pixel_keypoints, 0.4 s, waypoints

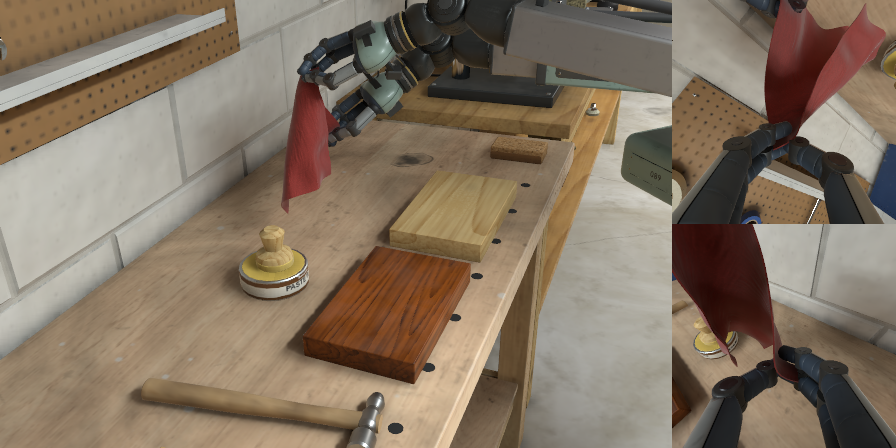R -8 -158 1267, -77 63 9, -27 -45 85, 0, tips 0 -4 145, 12 2 147, -12 0 146. L -41 -241 1145, -87 31 39, 4 82 -57, 0, tips 0 2 144, 12 0 147, -12 -2 146. Camera 615, -5 -88 -47

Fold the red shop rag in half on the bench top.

R541287516498363512491354512t500513493i500489495m500491496 L548228498486282506484268504t500488493i500511494m500510495
